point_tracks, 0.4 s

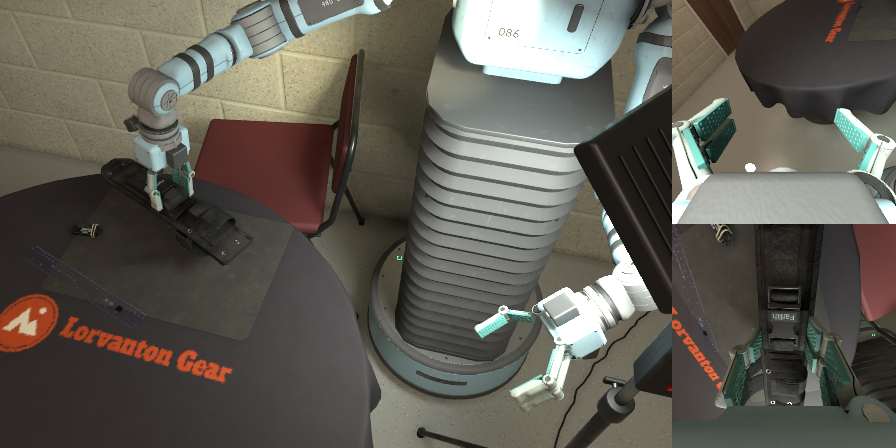R -315 -60 1081, -11 65 75, 60 -56 57, 52. L 229 203 820, -83 53 16, -19 -54 82, 120. Camera 913, -1 -63 -77
0: (161.2, 143.5, 0.991)
1: (153.9, 201.7, 1.061)
2: (183.1, 181.7, 1.102)
10: (569.4, 322.4, 0.801)
11: (475.3, 330.4, 0.877)
12: (516.5, 403.6, 0.763)

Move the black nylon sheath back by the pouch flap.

0: (157.9, 176.2, 0.997)
1: (152.0, 230.2, 1.069)
2: (177.1, 212.0, 1.106)
10: (569.7, 322.8, 0.801)
11: (475.5, 330.7, 0.877)
12: (516.7, 404.0, 0.763)
